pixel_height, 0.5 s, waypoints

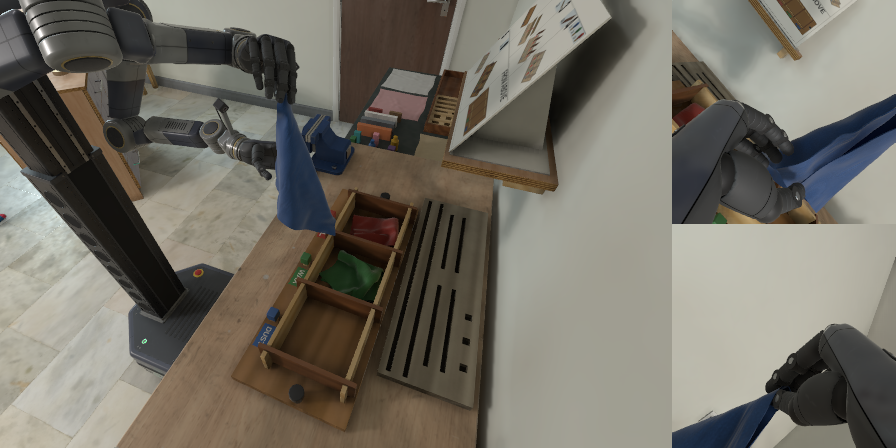R -82 260 524, 22 43 -88, 50 -82 -27, 0, tips 15 43 124, 24 50 126, 5 49 125, -13 47 122, -27 49 110. L -124 463 579, 33 2 -94, -94 0 -33, 29, tips 15 -25 124, 21 -69 125, 4 -69 125, -12 -69 122, -27 -71 109. Base. Camera 720, 1 74 68, 100 -1 0

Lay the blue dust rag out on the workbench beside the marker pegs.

R284096460t502521491i496487494m500493497r500500500l500500500 L278174256500501500499t500500500i500500500m500501500r500500500l500500500 B500500500
